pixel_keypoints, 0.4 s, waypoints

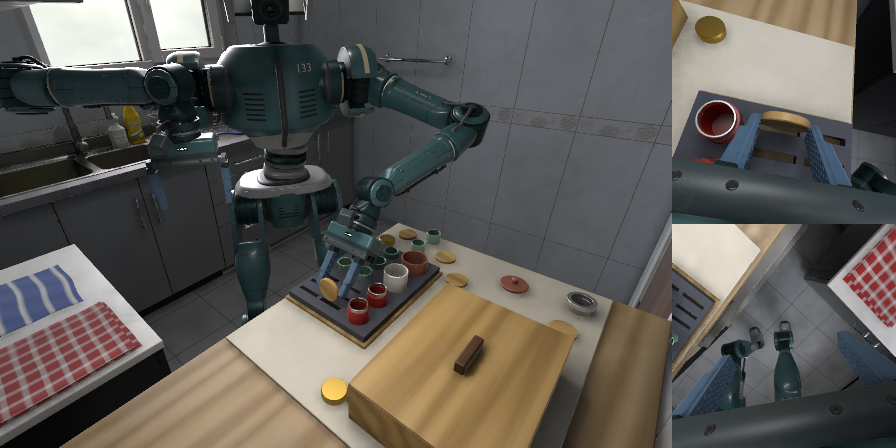R -269 -48 699, 2 88 48, -97 13 -18, 110. L -6 124 733, -41 91 -4, -74 -31 59, 48. Base. Camera 534, -3 -88 -48

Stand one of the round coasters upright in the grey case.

R347370500 L520512502486584500508602506 B500500500
